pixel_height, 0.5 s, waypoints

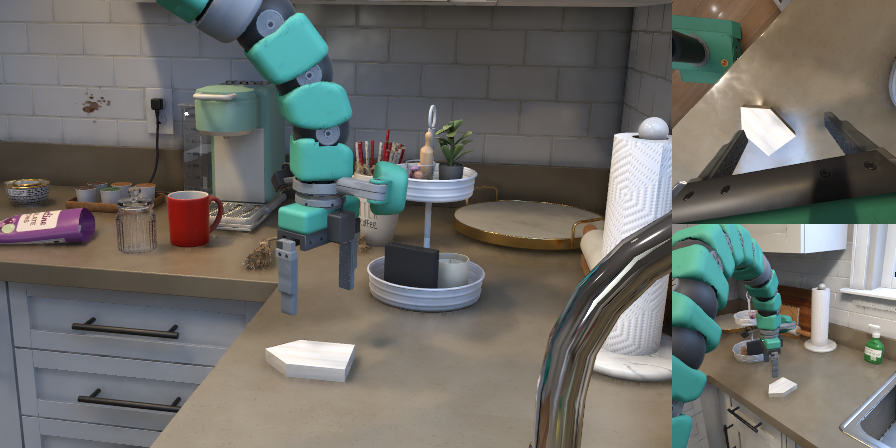R -17 341 939, -1 100 2, 62 -1 78, 106. Camera 424, 0 26 97, 100 -1 0

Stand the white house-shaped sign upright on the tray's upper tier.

R294303080483445464500
